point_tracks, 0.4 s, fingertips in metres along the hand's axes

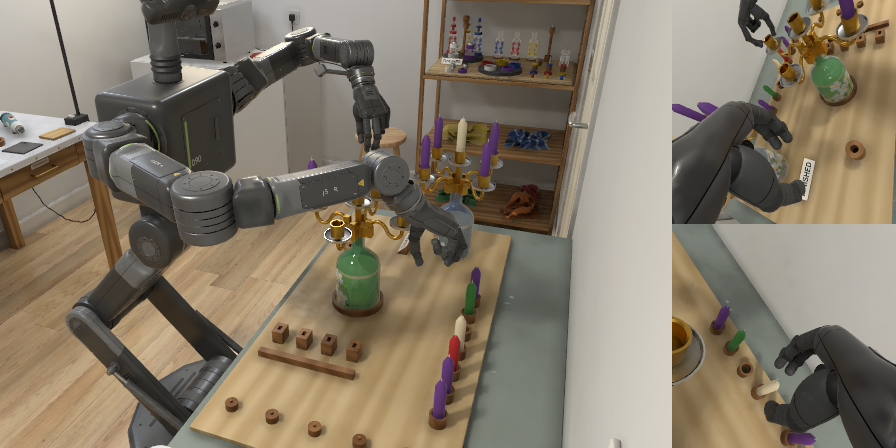R 186 66 1108, 2 87 50, 99 -7 9, 38, tips 15 20 125, 24 74 126, 7 73 125, -10 40 66, -22 39 60. L 75 -204 1449, 2 88 48, -32 -45 83, 45, tips 15 -16 124, 24 -76 125, 6 -77 125, -10 -40 66, -22 -39 59. Base. Camera 1571, -2 -88 -48
0: (436.9, 201.9, 1.048)
1: (417.6, 258.6, 1.105)
2: (447.3, 256.1, 1.111)
3 thumb: (0.015, 0.020, 0.125)
4 index: (0.024, 0.074, 0.126)
5 middle: (0.007, 0.073, 0.125)
6 ring: (-0.010, 0.040, 0.066)
7 little: (-0.022, 0.039, 0.060)
10: (365.1, 94.3, 1.391)
11: (360.2, 137.3, 1.476)
12: (369.8, 145.9, 1.422)
13 thumb: (0.015, -0.016, 0.124)
14 index: (0.024, -0.076, 0.125)
15 middle: (0.006, -0.077, 0.125)
16 ring: (-0.010, -0.040, 0.066)
17 little: (-0.022, -0.039, 0.059)
base: (0.000, 0.000, 0.000)

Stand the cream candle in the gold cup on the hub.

0: (467.8, 247.7, 1.057)
1: (447.4, 303.1, 1.110)
2: (476.5, 299.8, 1.118)
6 ring: (-0.010, 0.040, 0.065)
7 little: (-0.021, 0.039, 0.060)
10: (365.2, 94.5, 1.392)
11: (360.3, 137.5, 1.476)
12: (369.8, 146.1, 1.422)
16 ring: (-0.010, -0.040, 0.065)
17 little: (-0.021, -0.039, 0.059)
